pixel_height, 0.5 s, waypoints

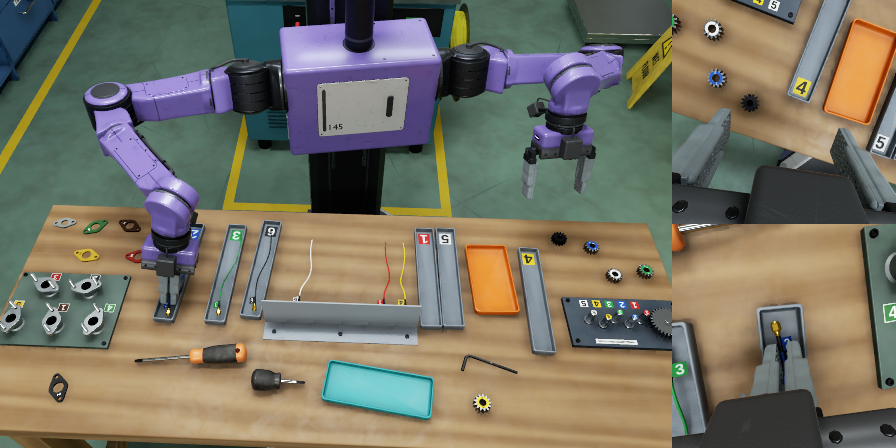R -324 927 571, -18 93 -34, -98 -17 3, 8. L 419 796 729, 5 93 -37, -99 0 -12, 94. Base. Camera 950, 0 78 63, 100 0 0

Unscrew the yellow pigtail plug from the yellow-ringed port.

R161275088500500500501 L536210149498484500445 B500500500
